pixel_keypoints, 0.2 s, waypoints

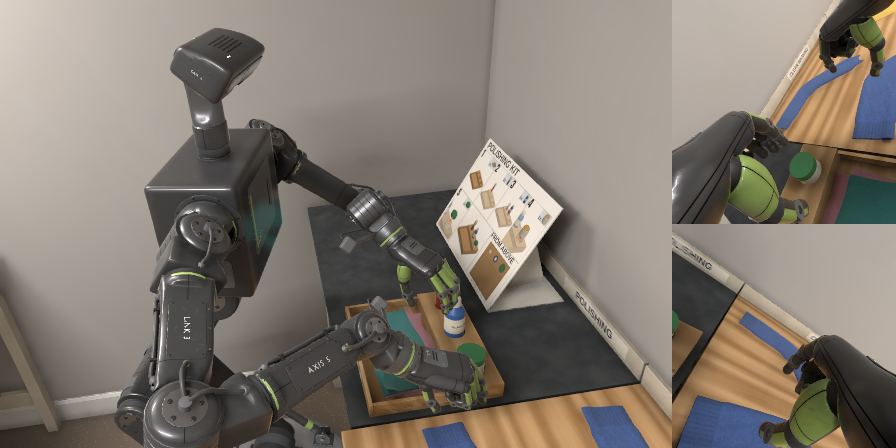R 204 295 925, 32 82 47, 95 -26 -19, 41, tips 15 8 124, 15 85 125, 7 44 74, -10 40 66, -21 39 59. L 182 157 1094, 26 90 35, -75 -4 66, 65, tips 15 -7 125, 21 -87 126, 4 -87 126, -13 -87 122, -28 -89 109. Base. Camera 880, -7 -86 -51

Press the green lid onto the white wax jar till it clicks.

done
